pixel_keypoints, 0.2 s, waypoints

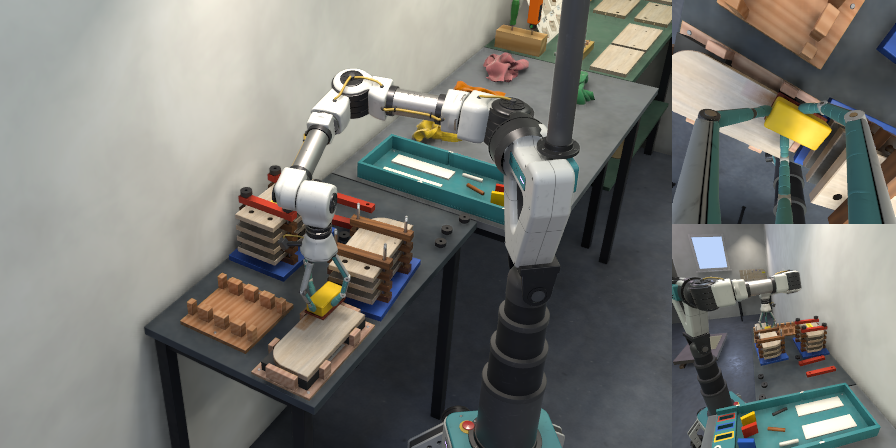R -39 186 2109, 0 82 57, 54 -48 69, 47, tips 0 -27 197, 27 16 199, -27 16 199. Base. Camera 1437, 0 -82 -57

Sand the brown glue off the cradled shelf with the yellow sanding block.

R482557500476625503488607498t500535488i444473471m556472471 B500500500
